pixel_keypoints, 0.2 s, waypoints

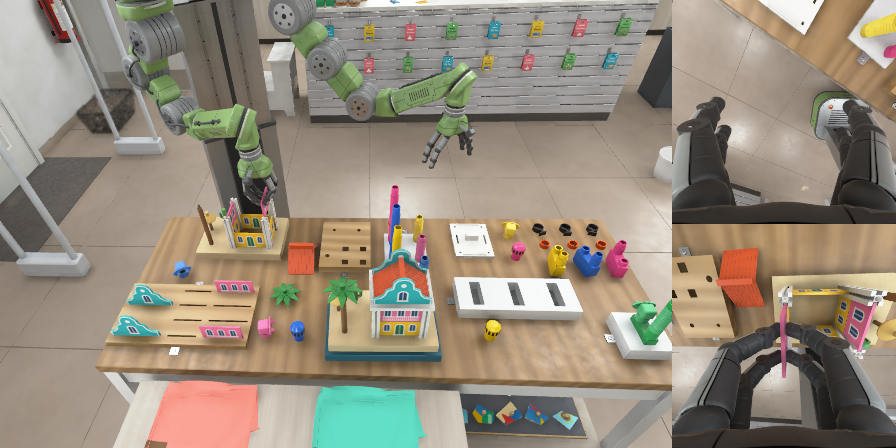R -213 -78 1265, 12 73 68, -99 4 13, 0, tips 19 -7 146, 18 7 146, -18 7 146, -18 -7 146. L 360 -221 1375, 4 73 68, -90 33 -30, 126, tips 18 74 147, 18 -74 147, -18 -74 147, -18 74 147. Base. Camera 986, -4 -73 -68

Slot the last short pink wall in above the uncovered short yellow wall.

R419419513432467512426468512t500516492i500475486m500476487r500523487 L615347500591406500628387500 B500500500
